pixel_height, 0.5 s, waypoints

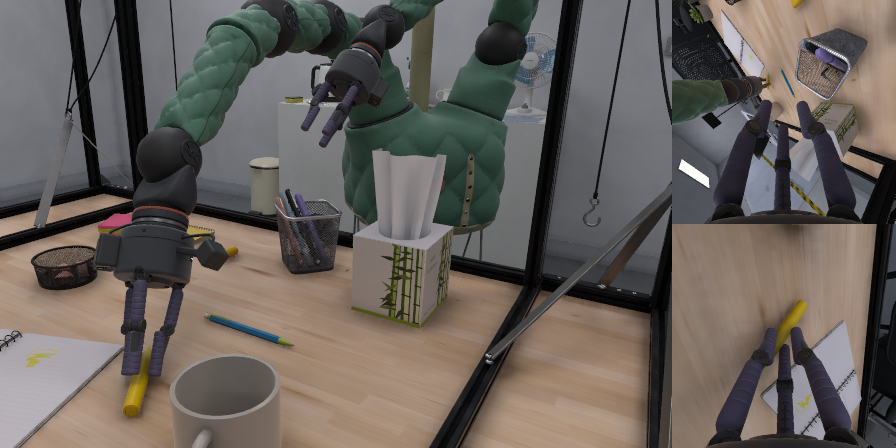R -206 325 494, -2 80 -60, -2 -60 -80, 20. L -23 125 869, -44 68 -59, 33 73 60, 35. Camera 348, 1 31 95, 100 -2 0

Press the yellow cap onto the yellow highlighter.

R180277106513503479480 L269158174489527468500
